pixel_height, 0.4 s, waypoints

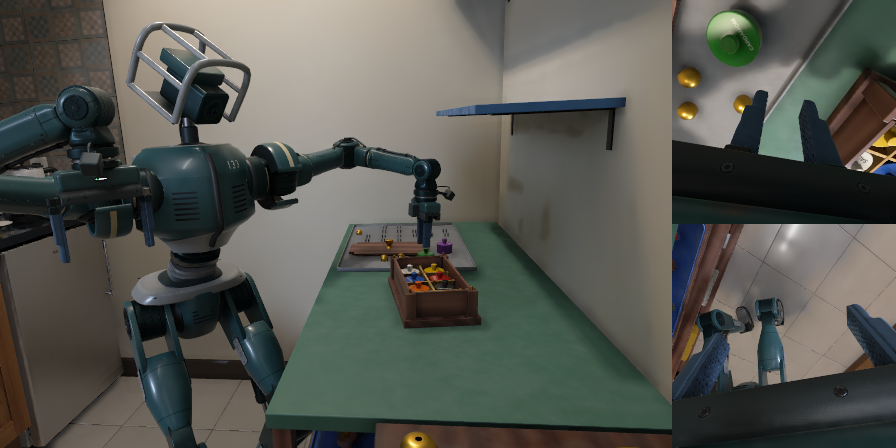R -362 173 691, 0 100 0, -80 0 -60, 110. L 238 354 1295, -5 100 -1, 21 0 -98, 31. Base. Camera 443, -1 22 98, 100 5 0

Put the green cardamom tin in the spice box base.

R108245270 L425240074501493494500
